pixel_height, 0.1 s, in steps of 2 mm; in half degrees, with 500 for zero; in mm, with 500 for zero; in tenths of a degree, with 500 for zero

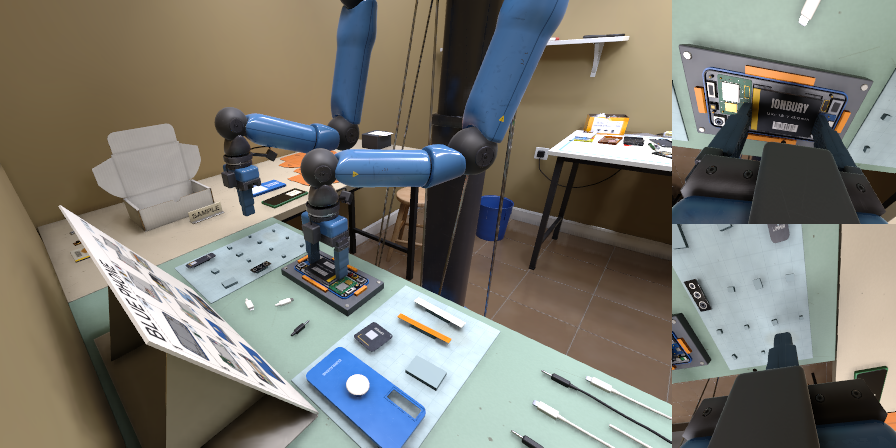R -253 351 791, 0 100 0, -71 0 70, 0. L -42 414 611, -1 100 0, -70 0 71, 79. Base. Camera 1252, -3 46 89, 100 6 0

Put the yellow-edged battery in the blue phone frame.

R247209450 L326264419500500500515 B500500500
